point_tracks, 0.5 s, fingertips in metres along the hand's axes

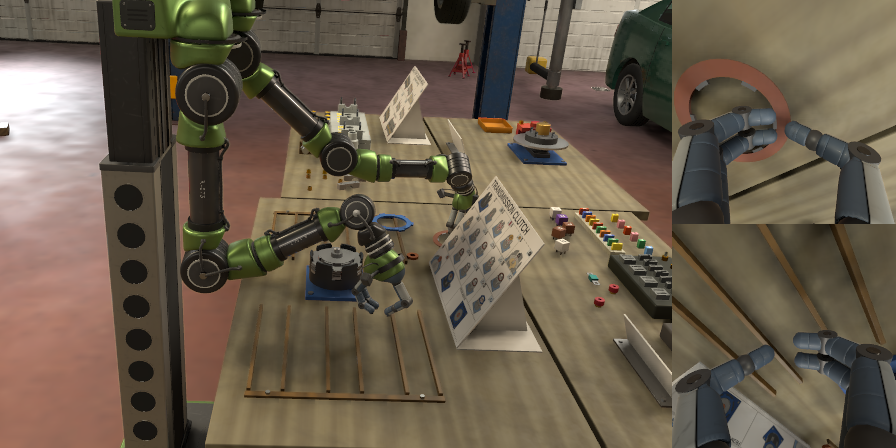R 97 195 1487, -5 92 39, -87 -23 43, 19, tips 0 -18 130, 12 17 131, -12 18 131. L 375 28 2051, -3 91 42, 58 -32 75, 7, tips 0 9 128, 12 -16 131, -12 -14 131. Base. Camera 1650, 5 -92 -40
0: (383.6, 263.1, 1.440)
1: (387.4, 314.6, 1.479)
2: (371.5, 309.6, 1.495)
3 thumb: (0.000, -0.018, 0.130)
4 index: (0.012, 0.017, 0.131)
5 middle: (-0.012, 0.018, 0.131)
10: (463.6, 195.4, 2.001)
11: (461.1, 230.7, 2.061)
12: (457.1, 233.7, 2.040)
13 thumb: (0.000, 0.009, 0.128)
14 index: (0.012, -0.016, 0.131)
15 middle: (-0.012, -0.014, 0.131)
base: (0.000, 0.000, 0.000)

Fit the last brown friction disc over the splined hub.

0: (383.7, 263.2, 1.440)
1: (387.4, 314.7, 1.479)
2: (371.6, 309.7, 1.495)
5 middle: (-0.012, 0.017, 0.131)
10: (463.9, 193.7, 1.999)
11: (460.7, 229.5, 2.056)
12: (457.8, 231.6, 2.041)
13 thumb: (0.000, -0.006, 0.118)
14 index: (0.012, -0.002, 0.122)
15 middle: (-0.012, 0.001, 0.122)
